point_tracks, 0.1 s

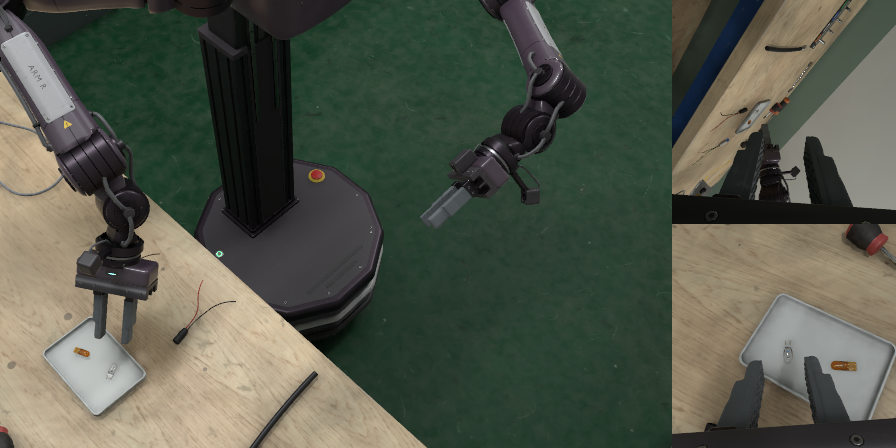R -343 167 1165, -15 94 30, -98 -18 8, 32. L 152 -9 1181, -73 68 -7, 16 8 -98, 32. Camera 1142, 3 -56 -83
0: (117.6, 258.8, 1.129)
1: (128.7, 334.3, 1.163)
2: (96.6, 327.7, 1.167)
10: (487.4, 165.6, 1.189)
11: (437.2, 218.5, 1.155)
12: (427.5, 216.1, 1.206)

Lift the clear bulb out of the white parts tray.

0: (118.8, 262.2, 1.131)
1: (127.7, 337.5, 1.165)
2: (96.4, 329.5, 1.171)
10: (487.3, 166.0, 1.188)
11: (436.8, 218.8, 1.155)
12: (427.1, 216.1, 1.206)
